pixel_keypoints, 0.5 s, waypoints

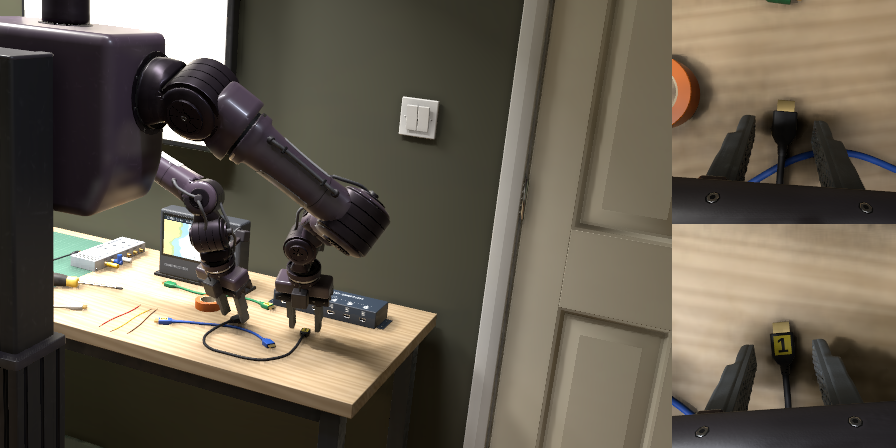R -64 207 1791, 0 82 58, 98 13 -18, 44. L -216 188 1826, 17 81 57, 80 23 -56, 44. Base. Camera 1466, 8 -96 -27

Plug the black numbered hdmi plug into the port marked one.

R467589505454652505483659505 L386569503410640502389628503
